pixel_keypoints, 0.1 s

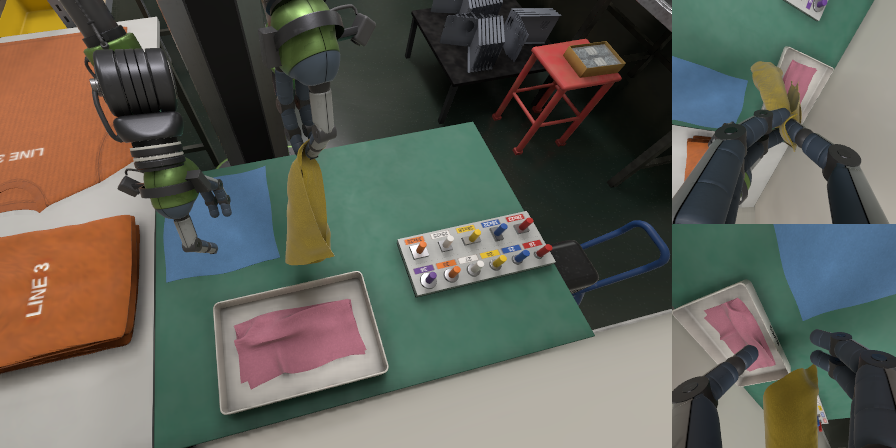R -200 6 553, 17 52 84, 2 -85 52, 52, tips 0 -35 145, 12 34 147, -12 34 146. L -32 -98 410, -1 67 74, 51 64 -57, 0, tips 0 7 146, 12 -2 147, -12 -5 147. Base. Camera 707, 0 -46 -89

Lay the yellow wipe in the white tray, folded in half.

R328435524375532506386473512t500500499i500500500m500500500 L466221500t500483491i500513494m500513494 B500500500
